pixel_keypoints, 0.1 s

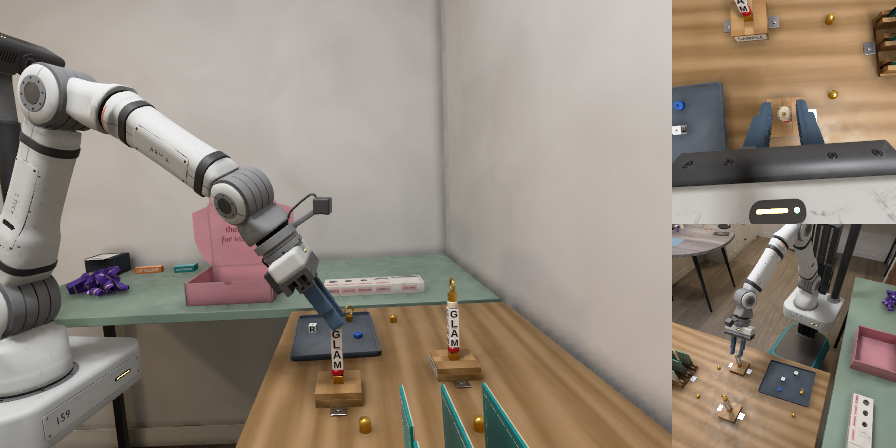R -2 137 593, 59 80 9, -2 12 -99, 28. Camera 329, -6 -99 -11

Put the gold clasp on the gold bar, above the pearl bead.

R442535501
